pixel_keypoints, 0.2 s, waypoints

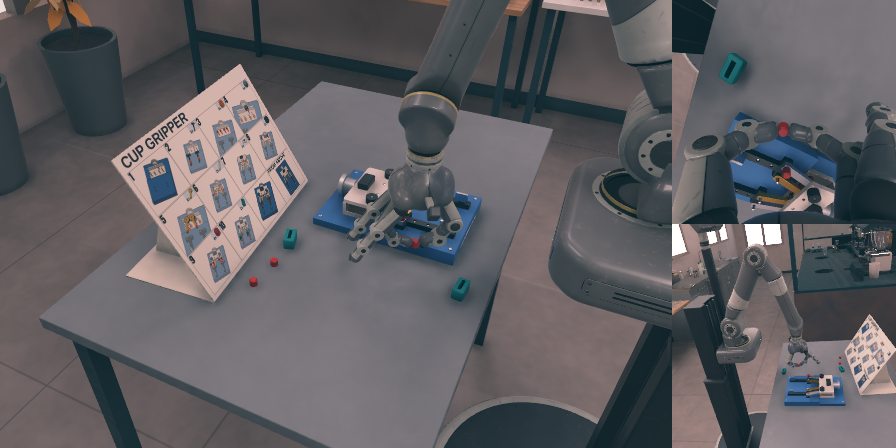R 145 37 1063, 0 79 61, -100 2 -4, 12, tips 0 -19 158, 30 111 168, 0 15 160, -30 111 168. Base. Camera 750, 0 -79 -61

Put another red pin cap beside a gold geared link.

R579417538578495537568497535t500501499i500500500m500497499r500499501
